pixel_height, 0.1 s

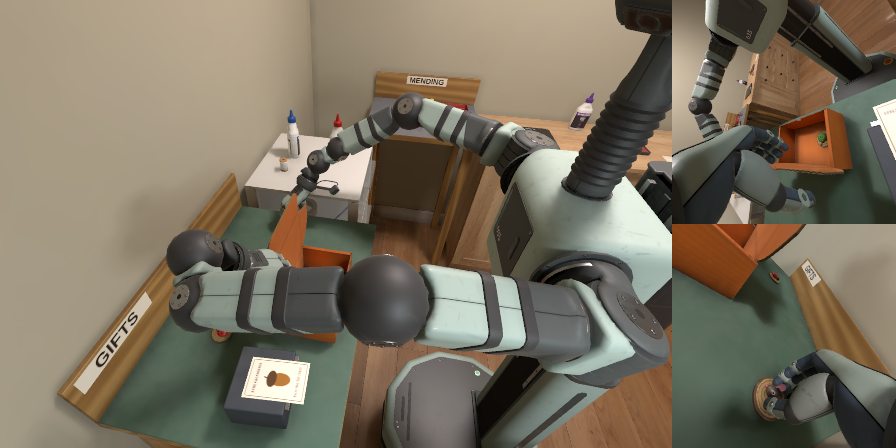R -121 694 786, -4 100 -4, -78 -5 -62, 14, tips 13 25 105, 18 52 106, 3 52 105, -11 50 103. L -128 507 388, -17 96 20, -82 -2 -57, 57, tips 13 -5 105, 18 -74 105, 4 -74 105, -10 -75 102. Base. Camera 714, 1 67 75, 100 -1 0

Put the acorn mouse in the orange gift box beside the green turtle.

R294221020500500500486t500504500i500496500m500496500r500496500 L264287207500500500501t500501500i500499500m500500500r500500500 B500500500
